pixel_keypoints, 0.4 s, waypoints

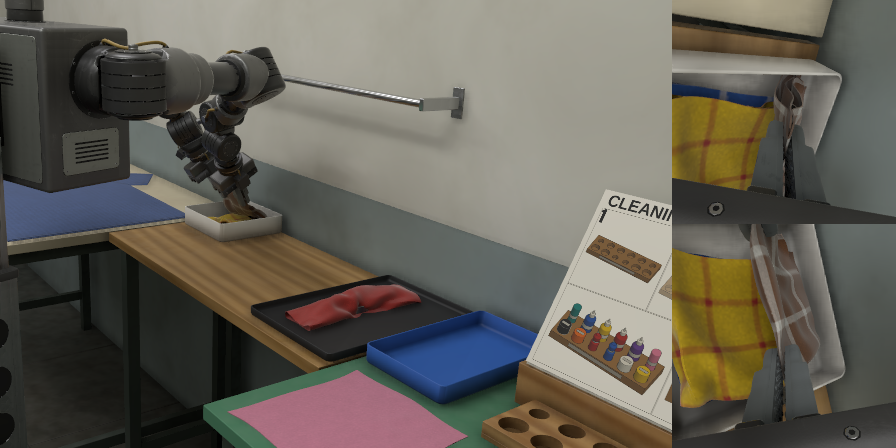R -240 -63 2031, 16 64 75, 71 -61 36, 5. L -302 -87 2122, 43 77 47, 71 -61 35, 4. Base. Camera 598, 5 -96 -27

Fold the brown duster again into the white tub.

R387431498394485496404475497 L360413499383466497378471498 B500500500
